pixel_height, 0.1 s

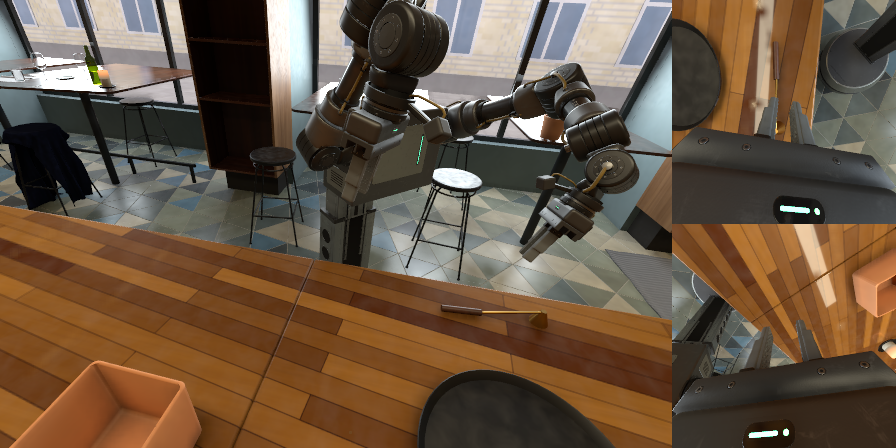R 43 218 445, -22 98 4, -52 -8 -85, 33. L 433 396 531, -46 89 -7, 33 25 91, 18. Camera 556, 3 54 84, 100 -5 0

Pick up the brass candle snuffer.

R377183350499482489500 L530275114501489509500
